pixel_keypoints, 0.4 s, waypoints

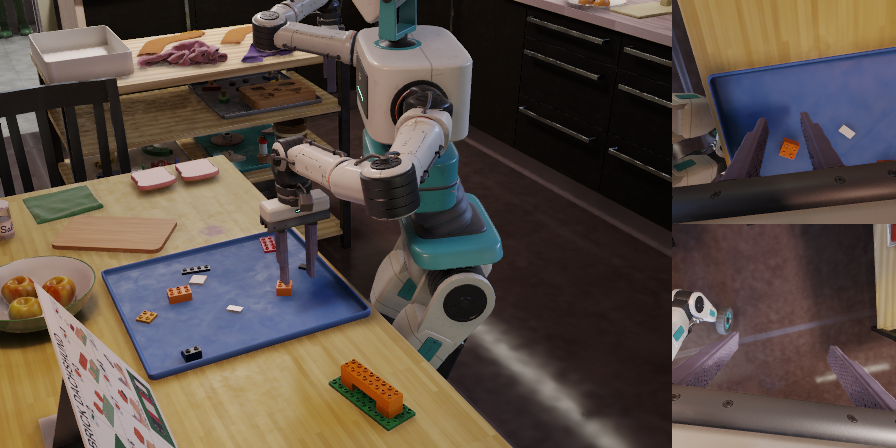R -18 -417 2335, 2 89 46, -9 -46 88, 128. L -76 100 1608, 2 89 45, -89 22 -39, 46. Base. Camera 1682, -2 -89 -46

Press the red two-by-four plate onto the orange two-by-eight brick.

R492224500 L439449580426528581456520576 B500500500
